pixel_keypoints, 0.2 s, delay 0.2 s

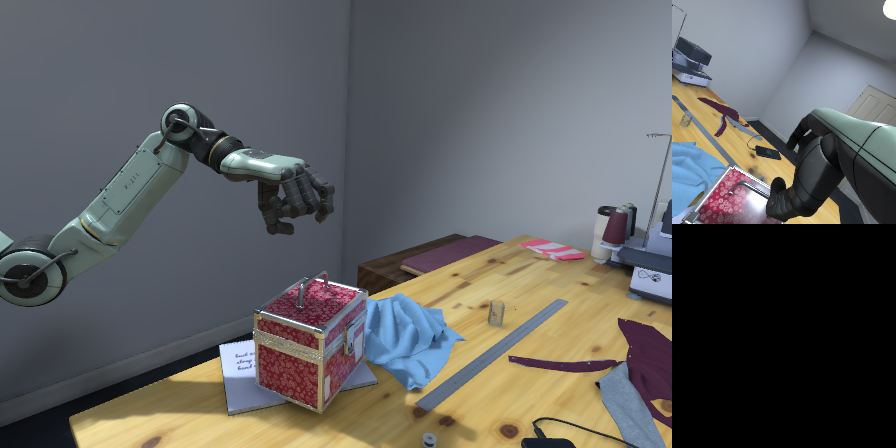R -50 7 679, 40 90 16, 82 -27 -51, 31, tips 21 21 133, 22 90 132, 8 52 89, -14 48 79. Camera 484, 3 -96 -28

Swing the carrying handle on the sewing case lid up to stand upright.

R439405500453513508487497492t500483516i498516518m500500500r500500501
